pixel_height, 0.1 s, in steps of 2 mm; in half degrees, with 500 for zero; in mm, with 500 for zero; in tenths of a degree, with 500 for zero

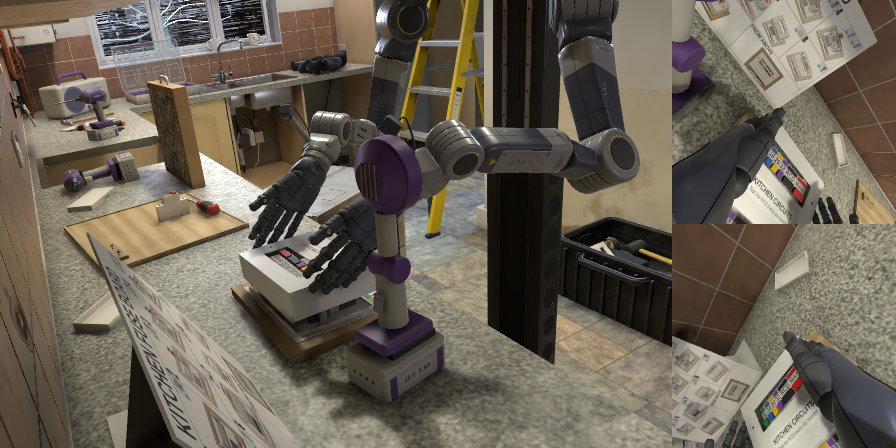R -111 334 910, 10 19 -98, -78 62 4, 28, tips 55 104 74, 26 141 100, 4 154 101, -18 146 96, -40 123 84. L -57 325 814, -78 27 57, 34 -58 74, 28, tips 55 -104 74, 26 -141 100, 4 -154 102, -18 -145 97, -40 -124 84. Base. Camera 1402, -4 37 93, 99 10 0

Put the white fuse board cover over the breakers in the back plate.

R297213534493497496498i501502497m500495505r501489510l500490509 L317223537505504502498t500500500i500498497m499505506r501513513l500508508 B500500500
